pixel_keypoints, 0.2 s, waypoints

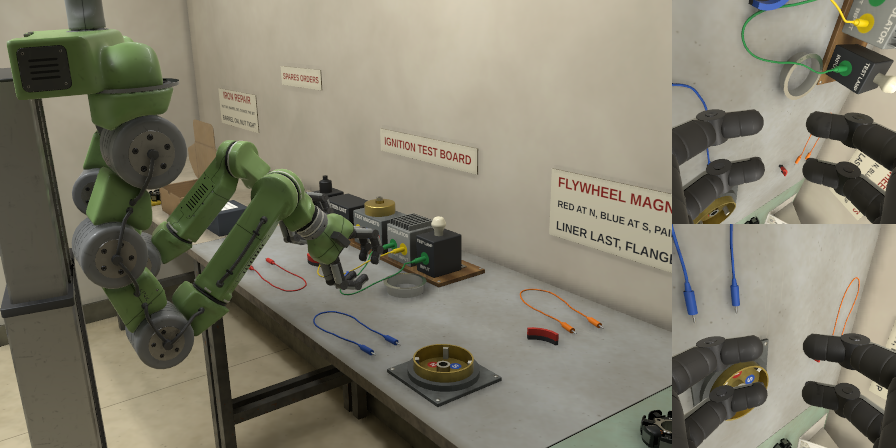R 59 89 1356, 64 56 53, 51 -82 25, 24, tips 18 -20 131, 18 20 130, -18 20 130, -18 -20 131. L -34 17 1600, 71 62 34, 52 -78 34, 26, tips 18 21 131, 18 -21 131, -18 -21 131, -18 21 131. Base. Camera 673, -5 -95 -30

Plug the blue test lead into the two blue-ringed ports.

R491516502525580502535555501t500500500i500500500m500500500r500500501 L446460502490496503479523501t500500500i500500500m500500500r500500500 B476491479
